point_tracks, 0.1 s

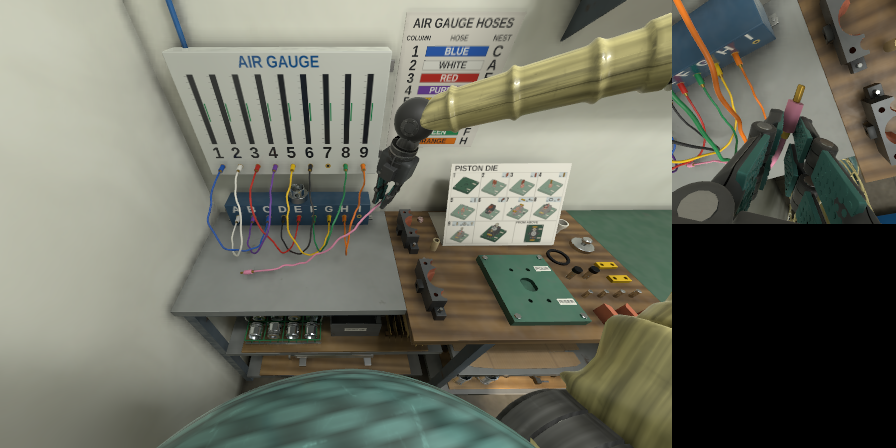R 135 -75 688, -14 62 77, 75 57 -33, 14. Base. Camera 1564, 0 -72 -70
0: (396.7, 162.1, 0.595)
1: (377.7, 193.5, 0.693)
2: (387.4, 199.8, 0.682)
base: (0.000, 0.000, 0.000)

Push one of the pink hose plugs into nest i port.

0: (398.6, 166.9, 0.623)
1: (380.0, 197.6, 0.717)
2: (385.9, 200.9, 0.713)
